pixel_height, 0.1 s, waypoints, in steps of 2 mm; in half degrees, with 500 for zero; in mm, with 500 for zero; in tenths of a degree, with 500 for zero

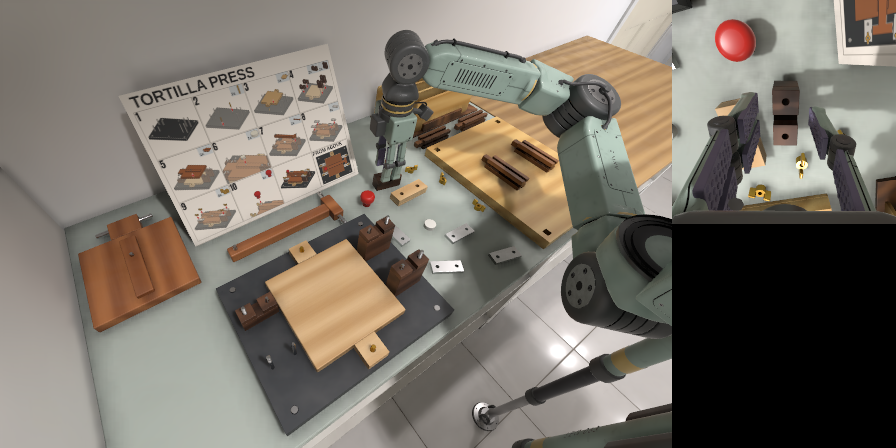R 130 498 582, 0 100 0, -35 0 94, 44. Base. Camera 1444, 2 78 63, 100 -3 0

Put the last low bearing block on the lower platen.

R384168469500500500500 B500500500
